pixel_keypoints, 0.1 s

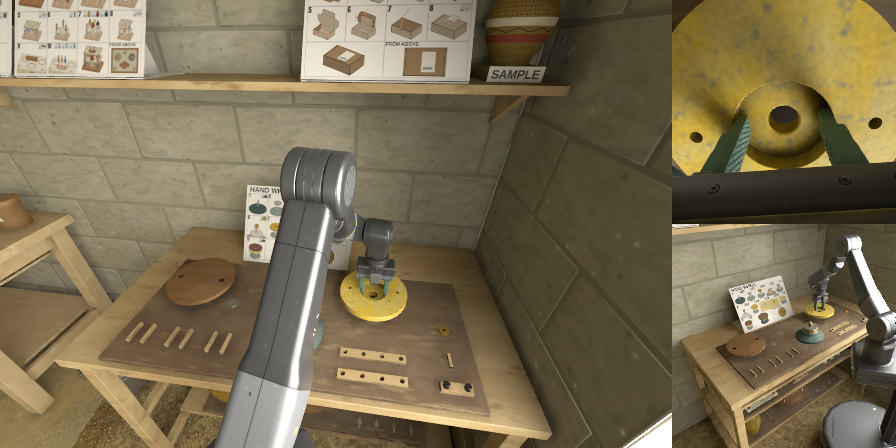R 118 213 882, 0 84 54, 99 8 -12, 62. Base. Camera 730, 0 -84 -54

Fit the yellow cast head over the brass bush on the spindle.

R529545463512589467543594465 B500500500
